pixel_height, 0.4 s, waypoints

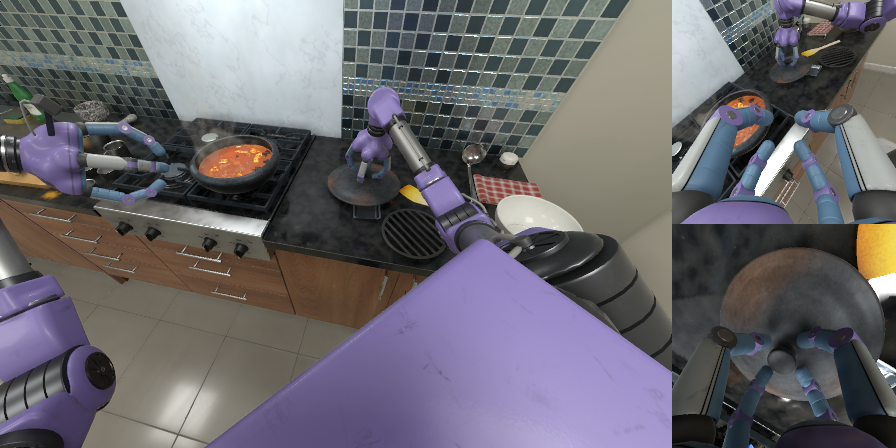R 110 555 742, -9 98 16, -38 12 -92, 57, tips 0 -38 179, 39 0 179, 0 38 179, -38 0 179. L -396 317 439, 70 50 51, 71 -41 -57, 49, tips 0 35 179, 35 0 179, 0 -34 179, -35 0 179. Camera 604, 0 76 66, 100 0 0

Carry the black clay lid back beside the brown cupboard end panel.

R364171050500500500491t500504500i495500500m500495500r505500500 L155166288500500500501t500500500i500500500m500500501r500500500
